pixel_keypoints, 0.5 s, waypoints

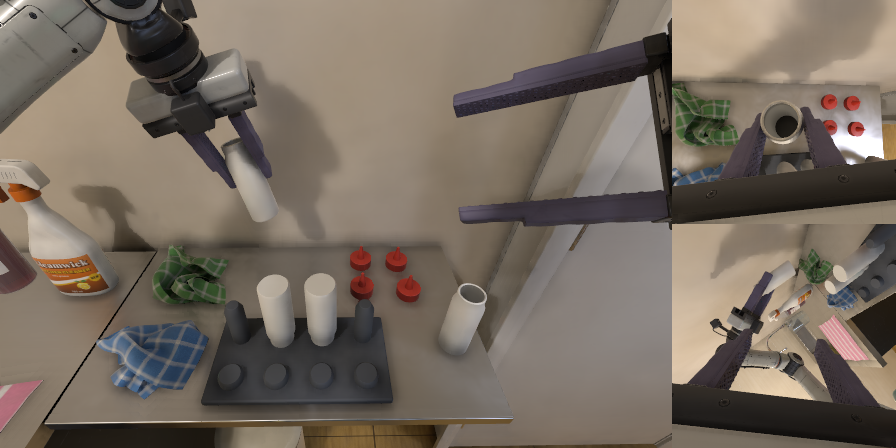R 113 -55 256, -88 6 47, 0 99 -13, 84. L -134 -78 472, 19 49 85, 96 -28 -6, 45. Base. Head 0 37. Camera 1378, 0 -80 -60

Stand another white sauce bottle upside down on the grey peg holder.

R836354500631312500638492500 L355328336454399325423452326 B500500500
